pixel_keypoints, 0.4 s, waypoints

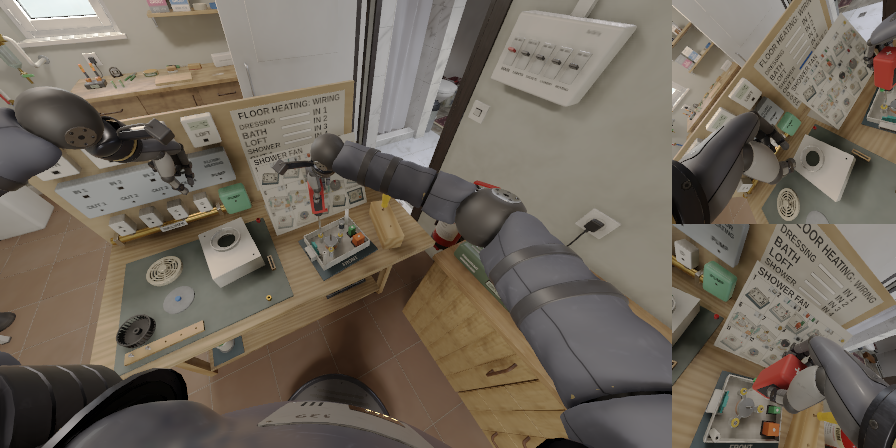R -59 -92 669, 1 65 76, -30 -72 62, 36, tips 20 22 124, 21 73 126, 4 73 126, -12 63 122, -28 67 109. L -338 -89 506, 0 64 76, 0 76 -64, 6, tips 15 -32 124, 16 -62 126, 7 -44 74, -10 -40 66, -22 -39 59. Base. Head 8 50. Camera 717, 0 -64 -77

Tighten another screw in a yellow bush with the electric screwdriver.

R478401500482460509478447494t502530490i498479494m500490497r501501500l500500500 L318365498347447495354433503t500500500i500502500m500500500r500500499l500500500 B500500500
